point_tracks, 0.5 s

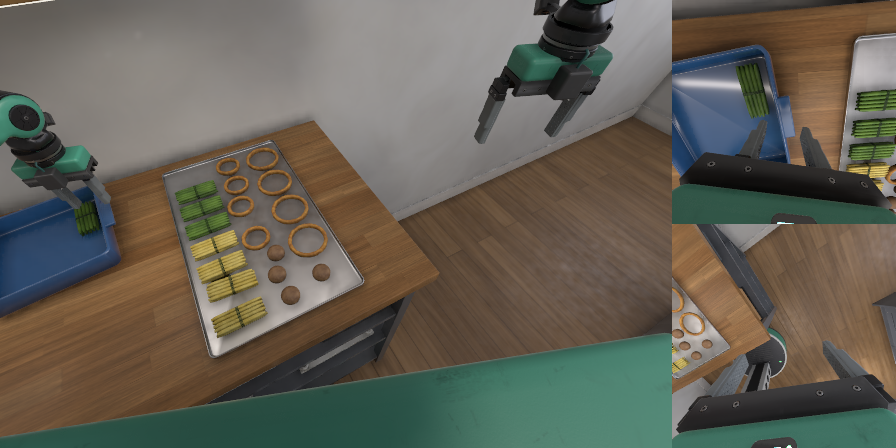R 287 -147 475, 0 61 80, 99 -11 8, 110. L -533 -53 653, 0 60 80, 97 -19 14, 49. Base. Camera 586, 0 -60 -80
0: (563.2, 48.4, 0.380)
1: (478.1, 133.1, 0.470)
2: (555.6, 126.2, 0.481)
10: (46.2, 155.5, 0.557)
11: (106.1, 195.9, 0.658)
12: (71.3, 201.5, 0.648)
base: (0.000, 0.000, 0.000)

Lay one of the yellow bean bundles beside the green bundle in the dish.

0: (563.4, 48.5, 0.380)
1: (478.2, 133.1, 0.470)
2: (555.6, 126.2, 0.481)
10: (87.5, 162.6, 0.545)
11: (139.8, 207.5, 0.638)
12: (109.5, 204.3, 0.644)
